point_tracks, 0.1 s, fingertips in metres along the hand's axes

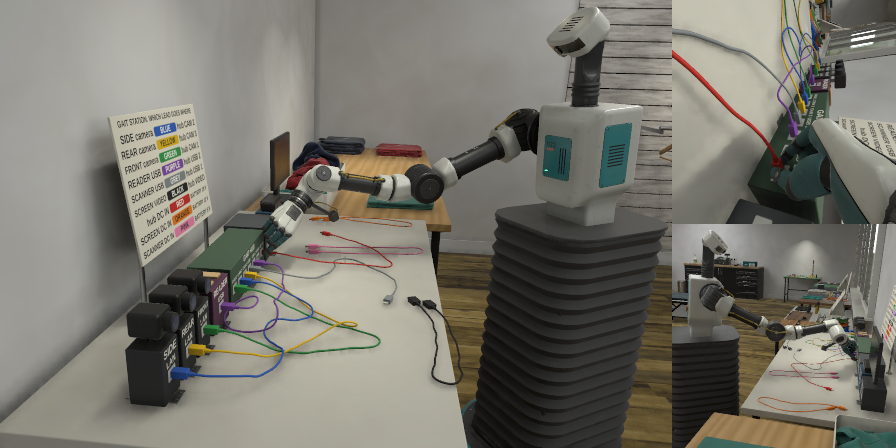R -183 68 1417, -66 72 22, -2 28 -96, 0, tips 19 40 123, 16 60 126, 7 45 62, -10 43 56, -22 42 51. Base. Camera 1325, 2 -96 -28
0: (295.9, 216.4, 1.391)
1: (267.8, 247.1, 1.427)
2: (266.8, 249.5, 1.408)
3 thumb: (0.019, 0.040, 0.123)
4 index: (0.016, 0.060, 0.126)
5 middle: (0.007, 0.045, 0.062)
6 ring: (-0.010, 0.043, 0.056)
7 little: (-0.022, 0.042, 0.051)
base: (0.000, 0.000, 0.000)

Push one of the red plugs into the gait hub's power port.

0: (293.9, 216.4, 1.395)
1: (265.7, 246.6, 1.432)
2: (264.5, 249.1, 1.412)
3 thumb: (0.021, 0.077, 0.101)
4 index: (0.025, 0.019, 0.101)
6 ring: (-0.011, 0.043, 0.055)
7 little: (-0.021, 0.042, 0.051)
